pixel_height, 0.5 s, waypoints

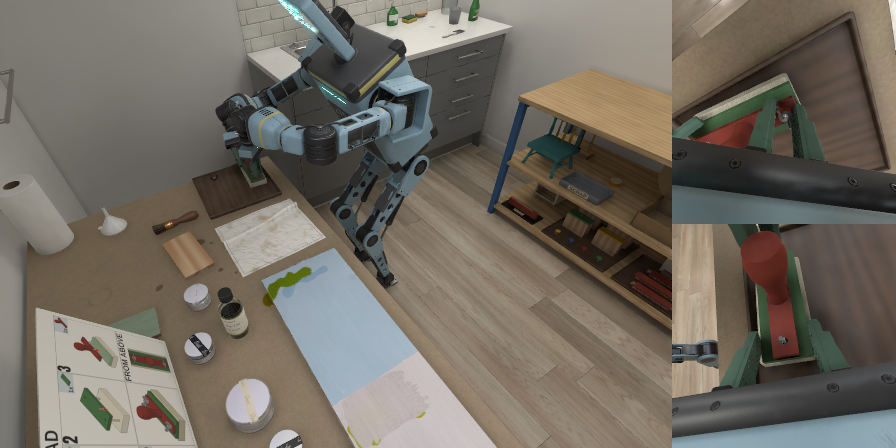R -370 801 1238, 35 65 -67, -89 0 -46, 51. L -318 786 1145, 0 100 0, -22 0 -98, 18. Base. Camera 845, -3 68 74, 100 4 0

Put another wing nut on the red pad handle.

R247160046499498500515 L256170061500502500514 B500500500
